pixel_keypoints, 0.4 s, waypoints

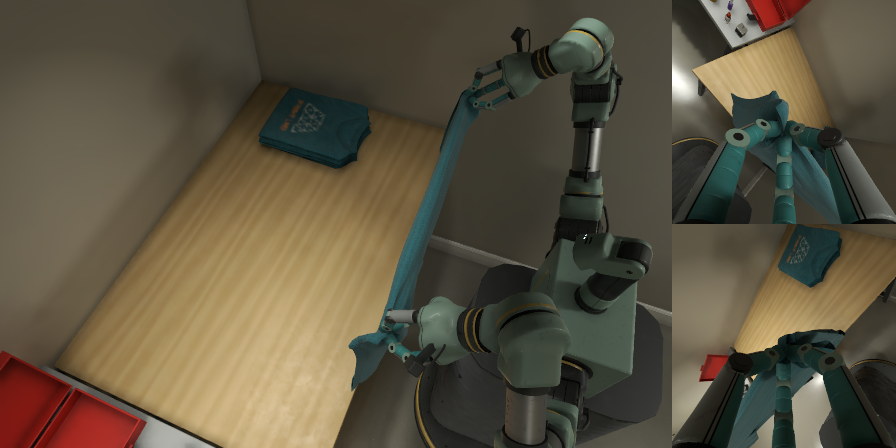R 306 -288 1049, -64 17 75, 67 60 44, 3, tips 0 -6 147, 7 7 146, -11 6 146. L 87 170 759, -64 17 75, -67 -60 -44, 2, tips 0 7 146, 7 -7 146, -9 -5 143. Base. Camera 1297, -3 -54 -84

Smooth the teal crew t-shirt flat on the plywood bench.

R686275504629294496643321510t500529478i469479469m534481471 L614659505542646496563671513t500471480i467522469m527515476 B500500500
